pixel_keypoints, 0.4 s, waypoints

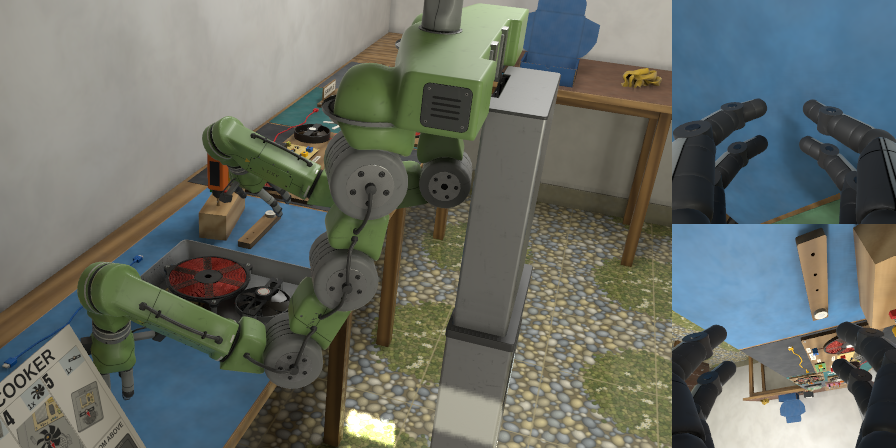R -169 -64 1788, 24 45 86, -81 -40 43, 93, tips 19 -56 146, 18 53 147, -18 53 147, -18 -54 147. L -389 280 1328, -17 72 67, 32 69 -66, 30, tips 19 23 147, 18 -23 147, -18 -23 146, -18 23 147. Base. Camera 925, 6 -89 -46

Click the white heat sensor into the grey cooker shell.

R435406529456470520433449517t500512500i500479484m500479484r500519488 L277674500281752501277721499t500499500i500500500m500500500r500499500 B500500500
